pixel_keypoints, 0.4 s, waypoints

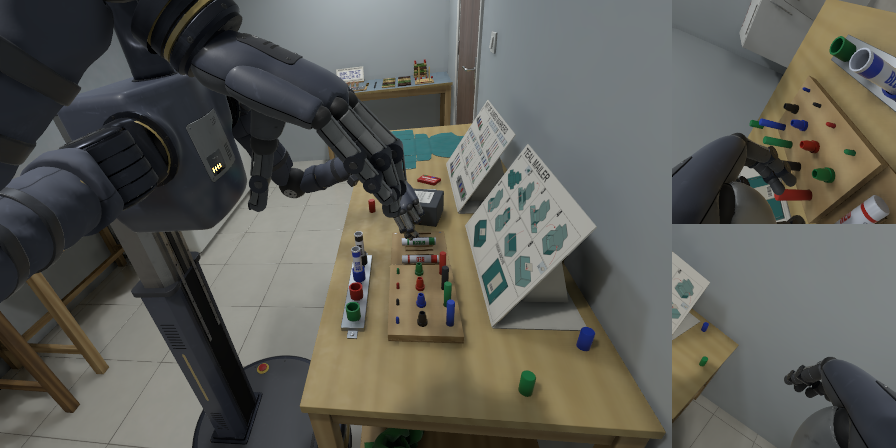R -13 -26 312, 13 85 52, 98 -5 -17, 96, tips 15 -12 123, 21 106 124, 4 106 125, -13 107 122, -28 104 102. L 200 16 942, 53 75 39, 10 -51 85, 27, tips 15 -26 124, 24 -68 126, 7 -68 126, -10 -40 66, -21 -39 59. Base. Camera 657, -13 -85 -52

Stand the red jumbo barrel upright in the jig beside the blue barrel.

L592474541591527545592540545t500500500i500500499m500500500r500500500l500500500 B500500500
